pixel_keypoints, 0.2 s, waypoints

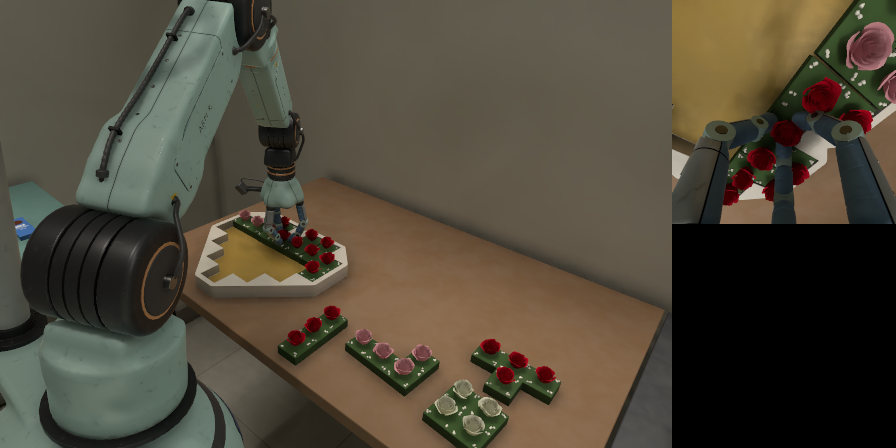R -120 28 1091, -3 88 48, 58 -38 72, 19, tips 0 -16 146, 16 9 146, -15 9 147. Base. Camera 1421, 3 -87 -48

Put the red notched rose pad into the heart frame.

R445445500438524494454509505t500490500i508505500m492505500 B500500500
